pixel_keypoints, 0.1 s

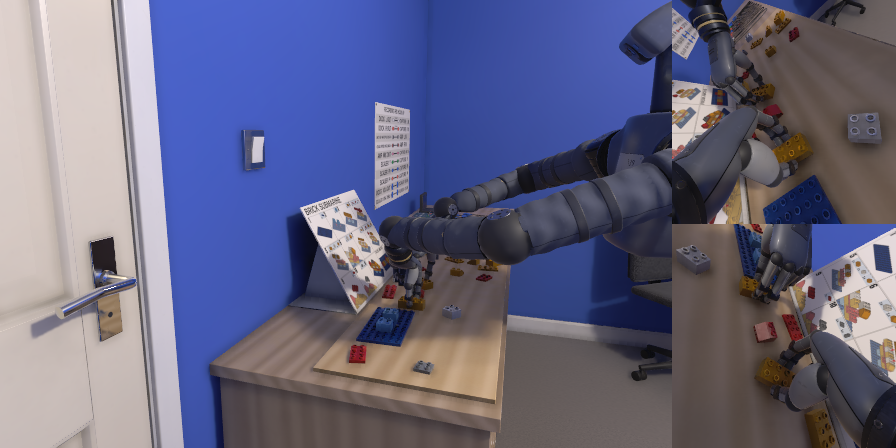R 246 161 1359, 1 98 18, -85 10 -52, 25, tips 14 26 124, 22 66 126, 7 66 125, -10 43 56, -22 42 51. L 192 192 1194, 1 98 18, -40 17 -90, 25, tips 15 -27 124, 23 -67 125, 7 -67 125, -10 -40 61, -21 -40 54. Base. Camera 440, -1 -98 -18

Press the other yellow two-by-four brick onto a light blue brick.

R584521500587581497580583503t503538484i499480492m498482492r500499500l501500500 L575542500573613506575608495t504463484i498519493m499520491r500499498l500500498 B500500500
